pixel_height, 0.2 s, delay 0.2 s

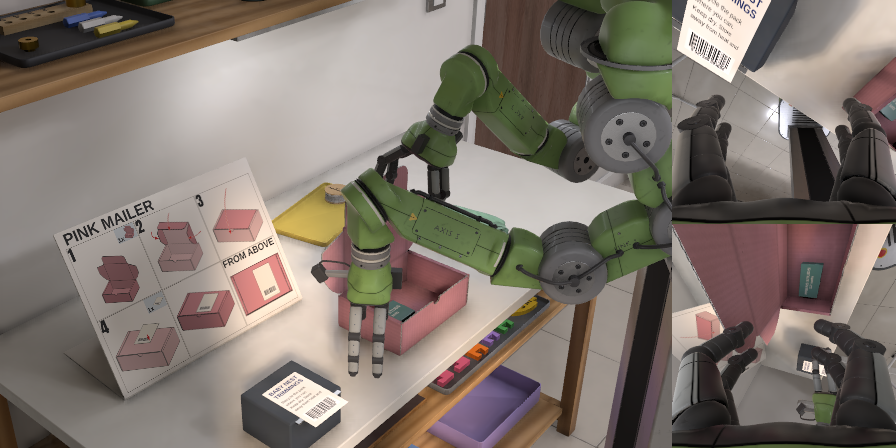R 114 724 1400, -41 91 0, 72 32 -62, 67, tips 18 -42 146, 18 41 146, -18 42 147, -18 -42 147. L 51 856 1165, 0 100 0, 11 0 99, 126, tips 18 74 147, 18 -74 147, -18 -74 147, -18 74 147. Base. Camera 993, 0 48 88, 100 0 0

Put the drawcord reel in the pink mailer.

R372151339511489530501t500500500i500500500m500500500r500499500 L368339137500500500500 B500500500
